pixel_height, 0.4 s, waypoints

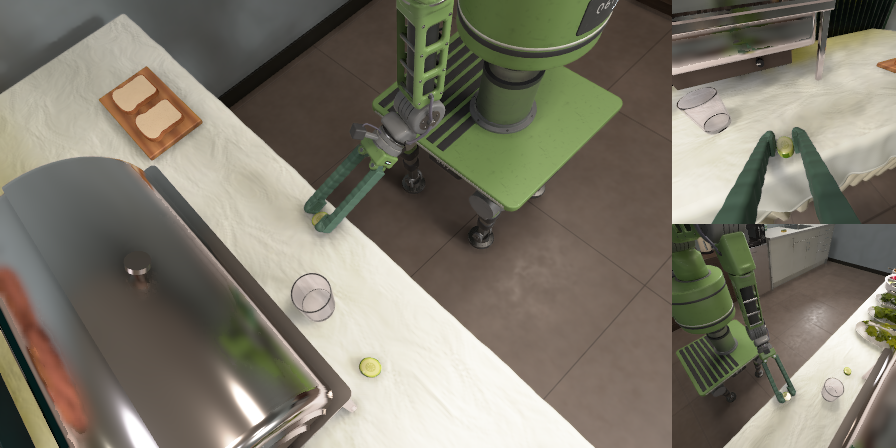R -161 900 476, -70 60 -38, -47 0 88, 34. Camera 927, -12 89 44, 99 14 0

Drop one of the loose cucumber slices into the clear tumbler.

R314217085494500510499
